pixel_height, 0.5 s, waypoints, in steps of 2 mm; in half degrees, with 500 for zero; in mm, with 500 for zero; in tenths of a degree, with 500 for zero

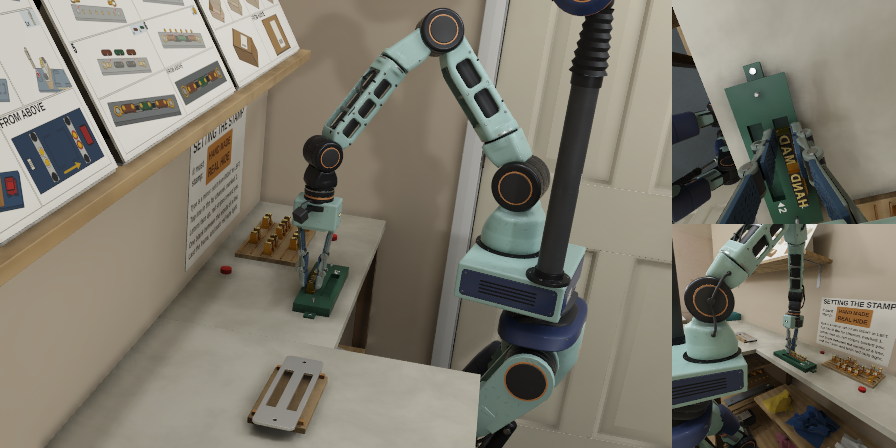R 25 794 1806, 0 100 -1, -98 1 19, 21. Base. Camera 1665, 3 35 94, 100 -10 0

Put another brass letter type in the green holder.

R302248458500500500503 B500500500
